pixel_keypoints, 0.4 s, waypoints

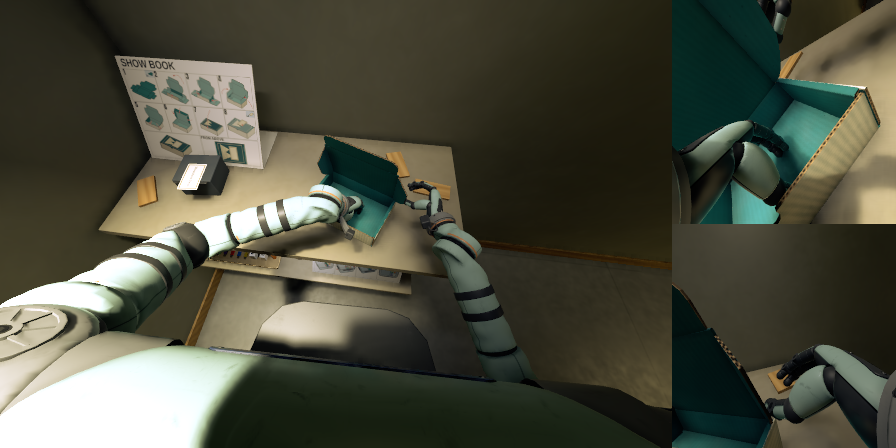R 194 -83 607, -63 -31 71, 60 -78 19, 28, tips 13 21 104, 18 62 105, 3 62 105. L 47 -18 678, 1 47 88, -64 68 -35, 50, tips 13 -8 104, 18 -71 105, 4 -71 105. Base. Head 6 56. Camera 602, -1 -48 -88

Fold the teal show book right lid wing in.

R611457510560466496568440504t500491501i500500500m500500500 L516459520507503519519483514t496499500i500499500m500500501 B500500500
